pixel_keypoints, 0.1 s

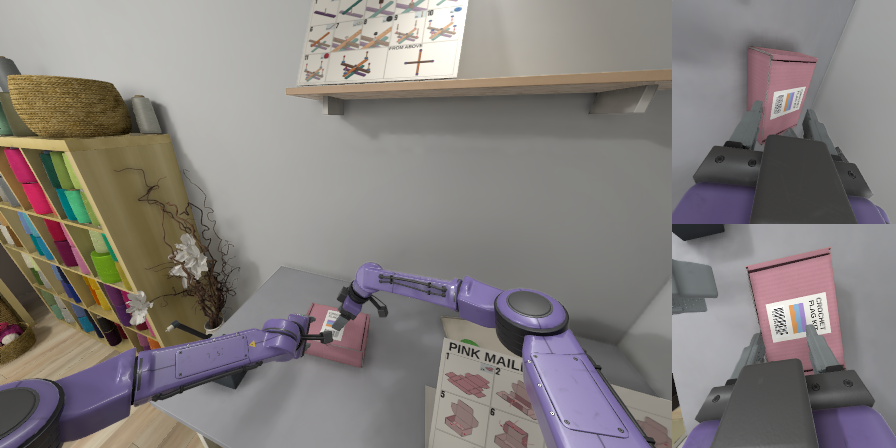R 13 305 731, -40 76 51, 27 -44 86, 60. L -84 319 665, 18 35 92, 18 -93 32, 60. Base. Camera 1539, 0 -90 -43

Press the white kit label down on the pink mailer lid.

R524600482505650482510620484 L457665500 B500500500
